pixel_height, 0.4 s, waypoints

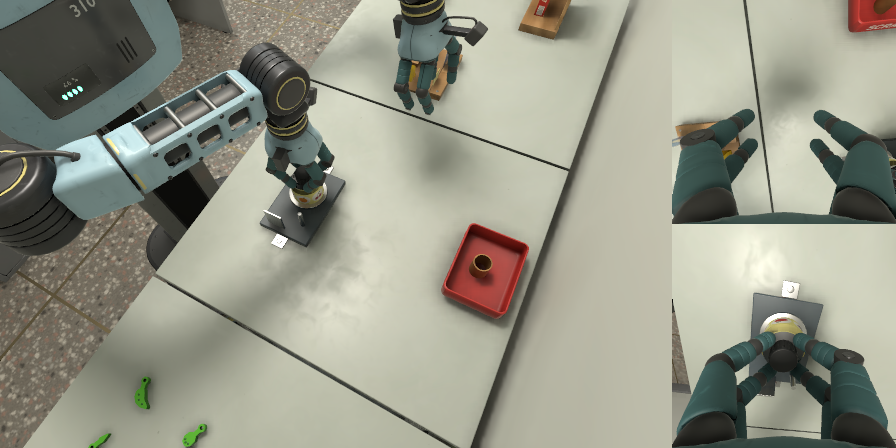R -101 584 390, 1 100 1, 95 -1 -32, 17, tips 21 -16 130, 19 17 131, -19 14 130, -19 -15 131. L 119 516 507, 19 97 -12, -57 0 -82, 61, tips 18 38 130, 19 -38 131, -19 -38 131, -19 38 131. Base. Camera 658, -7 89 45, 100 8 0

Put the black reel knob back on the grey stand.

R303174073500621500485t498515494i500473487m500476488r500524488 L429088142500500500501t500500500i500500500m500500500r500500500 B500500500
